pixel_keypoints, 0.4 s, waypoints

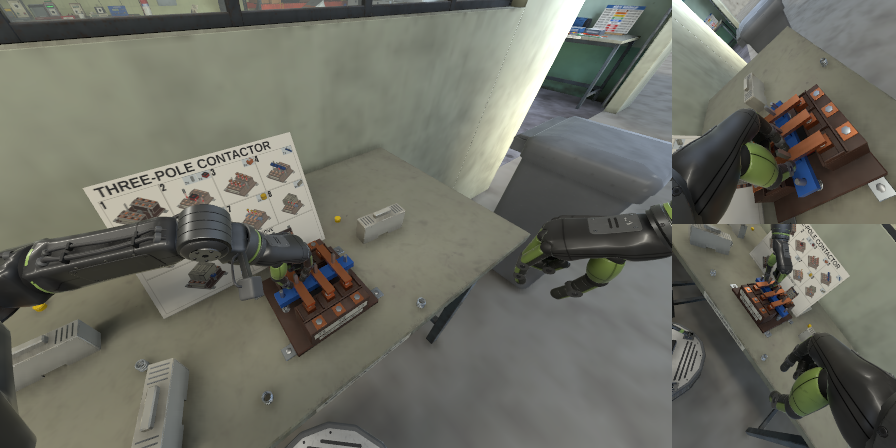R 304 90 372, 0 72 69, -86 -36 37, 18, tips 15 24 124, 15 70 125, 6 44 74, -10 40 66, -21 39 60. L -82 116 516, 2 71 70, -82 42 -40, 5, tips 15 -33 124, 16 -61 125, 6 -45 63, -10 -43 56, -22 -42 51. Base. Camera 535, 0 -72 -69

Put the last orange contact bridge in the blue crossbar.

R761503503715596504689581500t500500500i500499500m500500500r500500500l500500500 L450525500453588497466577502t500504500i500496500m500500500r500500500l500500500 B500500500
